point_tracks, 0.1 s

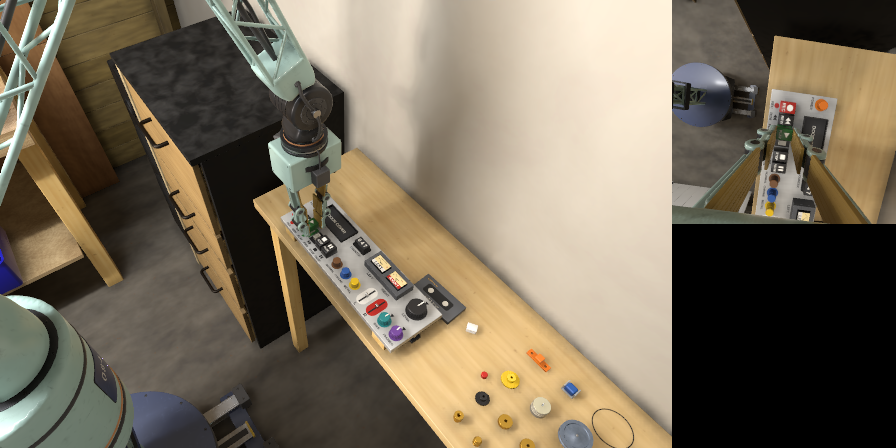R -56 -6 1129, 2 63 78, 81 -46 35, 29. Base. Camera 947, -2 -63 -78
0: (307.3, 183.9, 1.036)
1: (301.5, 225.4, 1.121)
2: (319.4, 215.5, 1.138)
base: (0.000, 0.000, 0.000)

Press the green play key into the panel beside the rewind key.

0: (307.4, 185.9, 1.041)
1: (303.3, 226.2, 1.127)
2: (317.9, 218.1, 1.141)
